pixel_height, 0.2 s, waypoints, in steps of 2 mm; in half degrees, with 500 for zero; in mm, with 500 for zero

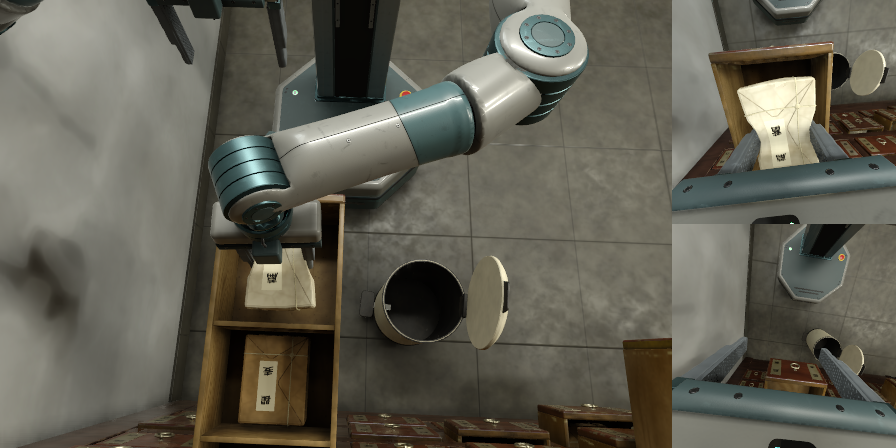R -149 556 424, 0 100 0, 100 0 -4, 128. L -83 664 138, 0 99 -10, 100 0 2, 70. Camera 1671, 0 96 28, 100 0 0

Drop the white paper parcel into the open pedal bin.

R235053558500500500500 L320257504500500500499
